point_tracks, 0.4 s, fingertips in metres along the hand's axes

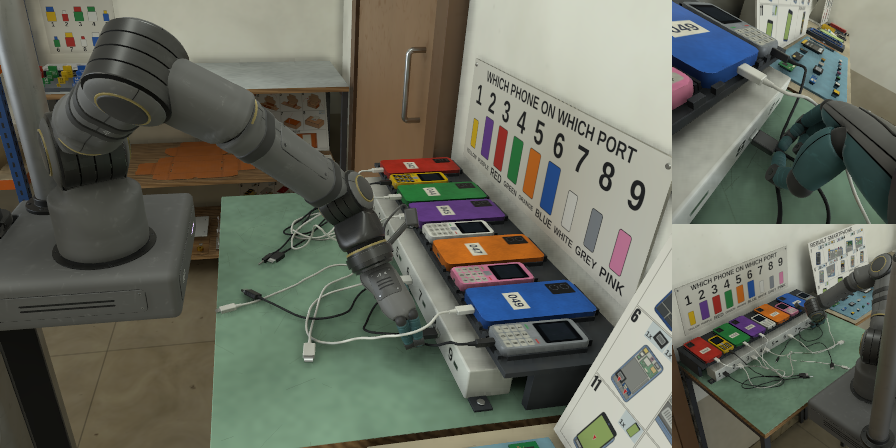R 109 159 749, 36 80 48, 16 46 -87, 0, tips 15 30 91, 16 45 92, 5 36 62. Base. Camera 502, 1 -89 -46
0: (387.0, 272.9, 0.691)
1: (412.3, 334.3, 0.757)
2: (416.6, 343.7, 0.740)
3 thumb: (0.015, 0.030, 0.091)
4 index: (0.016, 0.045, 0.092)
5 middle: (0.005, 0.036, 0.062)
base: (0.000, 0.000, 0.000)

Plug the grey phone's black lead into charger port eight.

0: (394.2, 271.7, 0.691)
1: (418.9, 333.1, 0.758)
2: (423.3, 342.7, 0.740)
3 thumb: (0.015, 0.038, 0.086)
4 index: (0.018, 0.035, 0.087)
5 middle: (0.005, 0.036, 0.059)
